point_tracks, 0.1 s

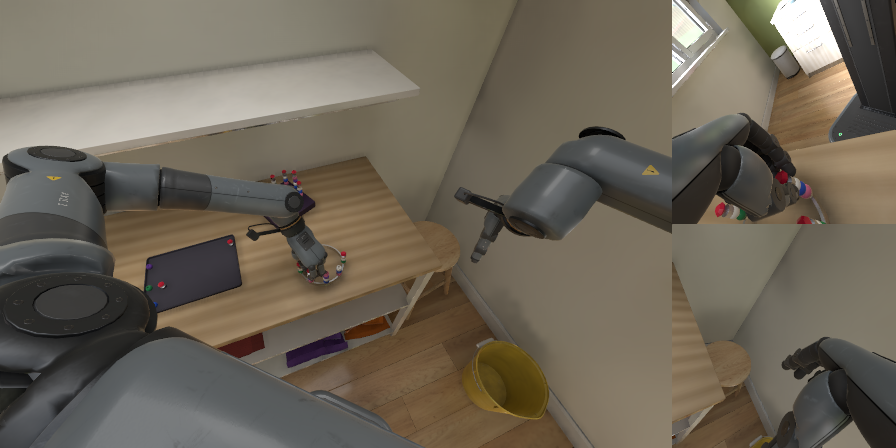R 306 25 526, 0 63 78, 61 -62 50, 96, tips 17 -13 122, 29 106 123, 6 107 125, -18 107 121. L -73 131 718, 0 62 78, -75 -52 41, 5, tips 17 -35 123, 25 -58 124, 6 -55 124, -14 -43 57. Camera 1499, 0 -63 -78
0: (518.6, 193.0, 0.432)
1: (476.1, 254.8, 0.497)
2: (494.4, 217.9, 0.554)
3: (0.017, -0.013, 0.122)
4: (0.029, 0.106, 0.123)
5: (0.006, 0.107, 0.125)
6: (-0.018, 0.107, 0.121)
10: (304.5, 246.7, 0.624)
11: (305.4, 267.7, 0.723)
12: (311.7, 273.1, 0.713)
13: (0.017, -0.035, 0.123)
14: (0.025, -0.058, 0.124)
15: (0.006, -0.055, 0.124)
16: (-0.014, -0.043, 0.057)

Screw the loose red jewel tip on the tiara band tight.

0: (518.2, 192.8, 0.432)
1: (475.8, 254.5, 0.497)
2: (494.2, 217.8, 0.555)
10: (304.8, 247.7, 0.627)
11: (306.0, 269.3, 0.725)
12: (311.0, 273.7, 0.716)
13: (0.017, -0.050, 0.118)
14: (0.024, -0.051, 0.121)
15: (0.006, -0.050, 0.121)
16: (-0.013, -0.043, 0.058)
